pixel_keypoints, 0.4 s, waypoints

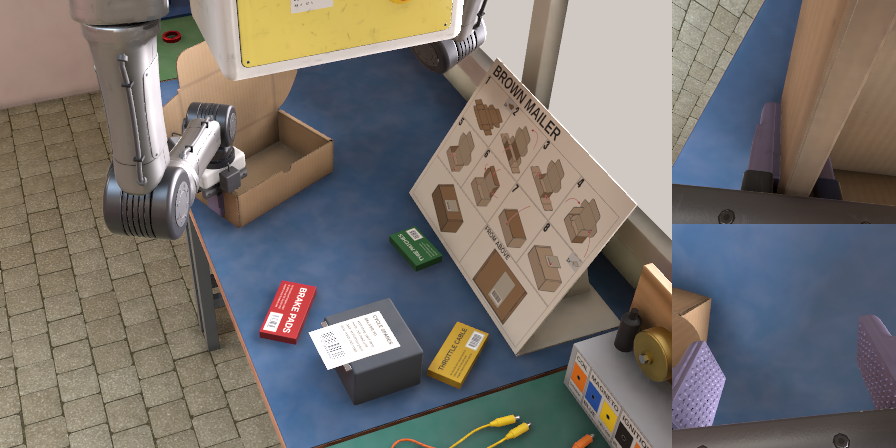R -57 -353 1770, -22 70 67, 33 -60 73, 94. L -210 -38 1607, 0 75 66, 71 -47 53, 9. Base. Camera 1916, 0 -75 -66

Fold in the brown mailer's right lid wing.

R491172488467270489488231489 L378390500388466498380473501 B500500500
